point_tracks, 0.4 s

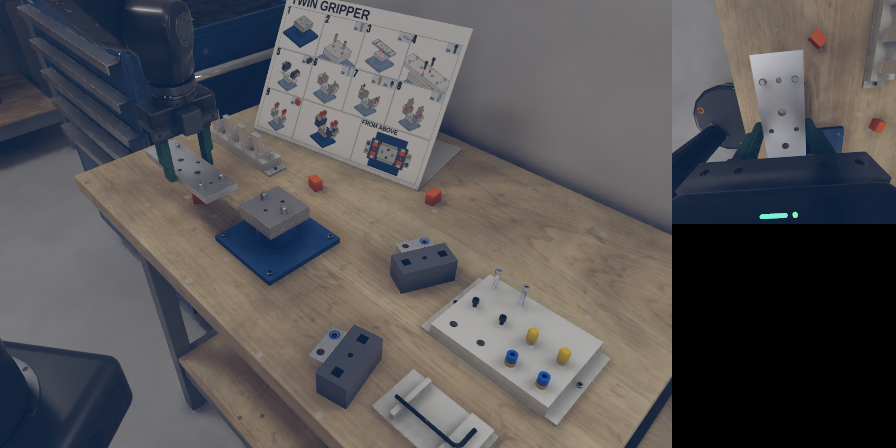R -241 -96 872, 0 78 63, 73 -43 53, 58. Base. Camera 1386, -1 -78 -63
0: (173.9, 96.7, 0.797)
1: (166.5, 173.5, 0.852)
2: (208.3, 155.9, 0.893)
base: (0.000, 0.000, 0.000)

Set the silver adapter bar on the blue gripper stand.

0: (228.4, 103.1, 0.764)
1: (220.1, 181.3, 0.822)
2: (255.7, 164.9, 0.857)
